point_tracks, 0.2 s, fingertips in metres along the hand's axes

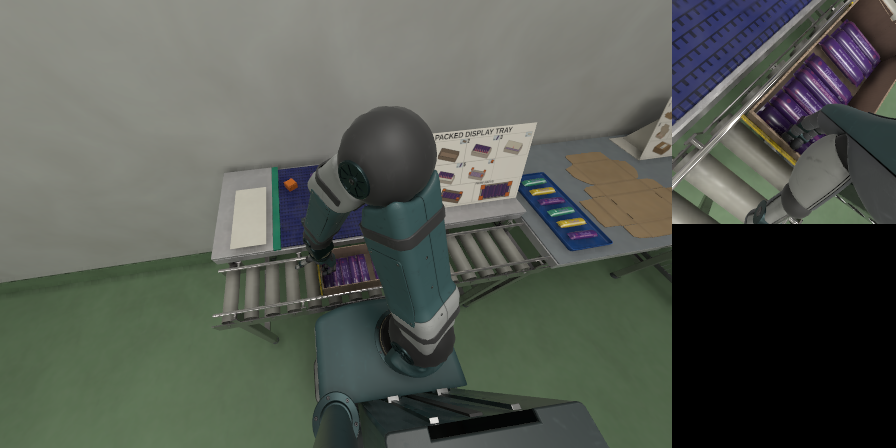R -80 151 762, -59 54 60, 79 22 58, 88, tips 15 -5 124, 21 98 125, 4 98 126. Base. Head -7 56. Camera 1610, 0 -56 -83
0: (332.0, 251.2, 0.690)
1: (297.3, 265.6, 0.731)
2: (324.4, 269.1, 0.793)
3 thumb: (0.015, -0.005, 0.124)
4 index: (0.021, 0.098, 0.125)
5 middle: (0.004, 0.098, 0.126)
base: (0.000, 0.000, 0.000)
head: (-0.121, 0.976)

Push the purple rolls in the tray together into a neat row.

0: (331.9, 254.2, 0.706)
1: (298.0, 268.1, 0.747)
2: (324.4, 271.3, 0.809)
4 index: (0.021, 0.099, 0.125)
5 middle: (0.004, 0.098, 0.125)
